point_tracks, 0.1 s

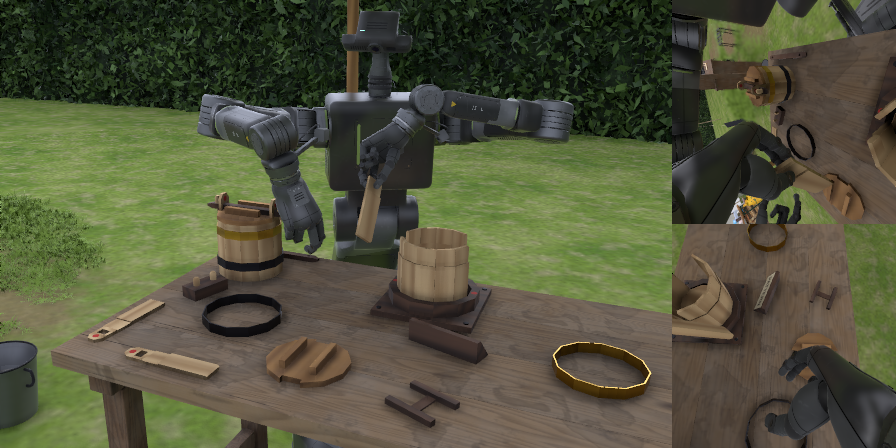R -70 18 1296, -14 56 82, 58 71 -39, 54, tips 15 12 125, 24 81 125, 6 81 126, -10 40 66, -21 39 59. L 85 -89 1420, -27 87 -41, 70 -11 -71, 4, tips 15 -37 124, 24 -55 126, 6 -56 126, -10 -43 56, -22 -42 51. Base. Camera 638, 0 -95 -31
0: (307.0, 196.8, 1.198)
1: (291.0, 218.8, 1.310)
2: (311.2, 244.9, 1.281)
3: (0.015, 0.012, 0.125)
4: (0.024, 0.081, 0.125)
5: (0.006, 0.081, 0.126)
6: (-0.010, 0.040, 0.066)
7: (-0.021, 0.039, 0.059)
10: (386.1, 139.7, 1.469)
11: (377.1, 182.5, 1.411)
12: (369.3, 184.2, 1.428)
13: (0.015, -0.037, 0.124)
14: (0.024, -0.055, 0.126)
15: (0.006, -0.056, 0.126)
16: (-0.010, -0.043, 0.056)
17: (-0.022, -0.042, 0.051)
base: (0.000, 0.000, 0.000)

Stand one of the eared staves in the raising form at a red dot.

0: (286.9, 201.4, 1.190)
1: (277.5, 227.0, 1.302)
2: (293.2, 253.7, 1.263)
4: (0.023, 0.081, 0.125)
7: (-0.022, 0.039, 0.060)
10: (396.8, 129.8, 1.465)
11: (392.0, 175.1, 1.415)
12: (384.6, 176.2, 1.427)
13: (0.016, -0.048, 0.120)
14: (0.023, -0.050, 0.124)
15: (0.006, -0.051, 0.123)
17: (-0.021, -0.041, 0.051)
